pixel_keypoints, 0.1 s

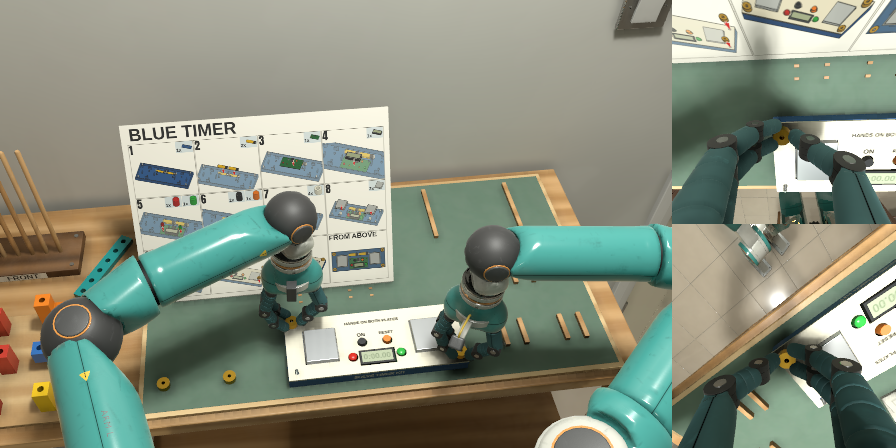R 195 192 1084, -3 66 75, -89 -35 28, 8, tips 0 -13 146, 12 11 146, -12 13 146. L -68 149 1121, -3 67 74, 100 0 5, 8, tips 0 13 145, 12 -11 146, -12 -13 146. Base. Camera 985, 1 -67 -74

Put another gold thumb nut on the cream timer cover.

R637620499629693499620679502t500513494i500491497m500490496 L455570498462643496451636502t500488495i500510496m500511496 B500500500
